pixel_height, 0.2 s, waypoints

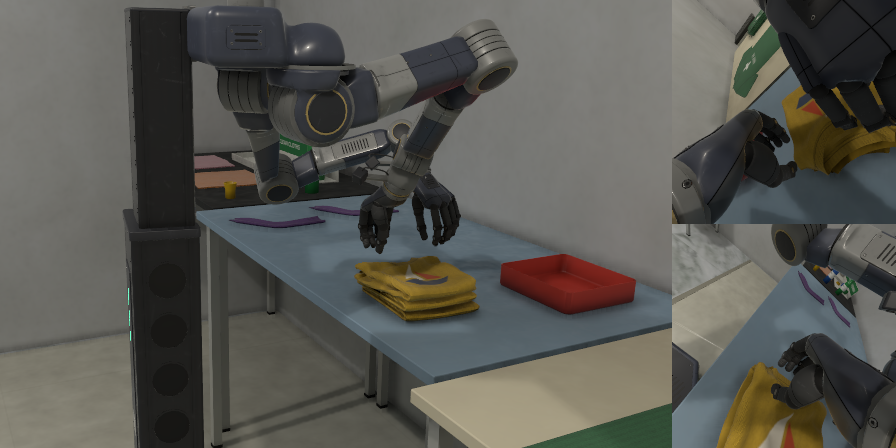R 91 447 1560, 0 100 0, -44 0 90, 28, tips 15 27 124, 21 70 125, 4 70 125, -12 69 122, -28 71 109. L 219 448 1634, 10 99 4, -51 2 86, 31, tips 15 -24 124, 21 -70 125, 4 -71 125, -13 -68 122, -27 -71 109. Base. Camera 564, 1 25 97, 100 -2 0

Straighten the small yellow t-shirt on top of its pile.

R373243115500500500492t500509498i500495499m500497499r500499500l500499500 L426236113496500497492t500493499i500504499m500502500r500501500l500501500 B500500500
